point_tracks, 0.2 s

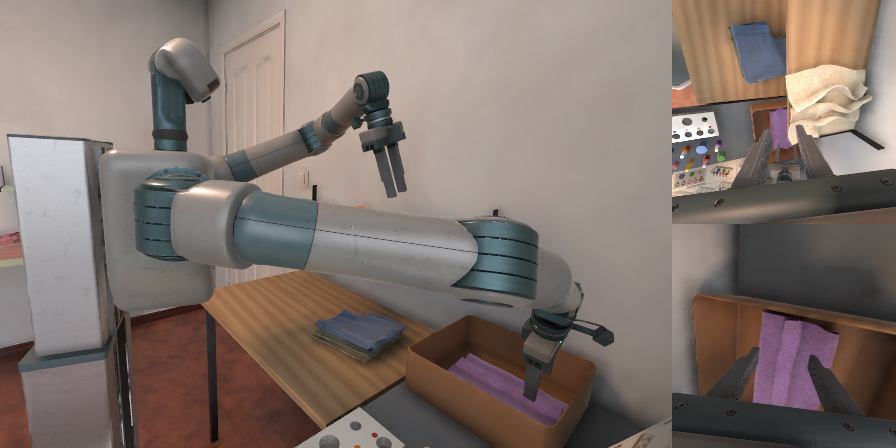R 464 360 750, 16 87 48, -73 43 -53, 77. L 158 -88 851, 28 93 23, 66 -36 66, 39. Base. Camera 564, 4 -98 -19
0: (544.8, 343.7, 0.693)
1: (545.2, 365.7, 0.776)
2: (528.2, 394.7, 0.724)
10: (384.2, 143.7, 0.824)
11: (401.5, 186.0, 0.870)
12: (389.3, 192.5, 0.831)
base: (0.000, 0.000, 0.000)

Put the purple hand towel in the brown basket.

0: (556.1, 355.8, 0.649)
1: (557.7, 379.0, 0.729)
2: (538.0, 409.5, 0.680)
10: (383.9, 143.5, 0.824)
11: (401.3, 185.8, 0.870)
12: (389.1, 192.3, 0.831)
base: (0.002, 0.000, 0.035)
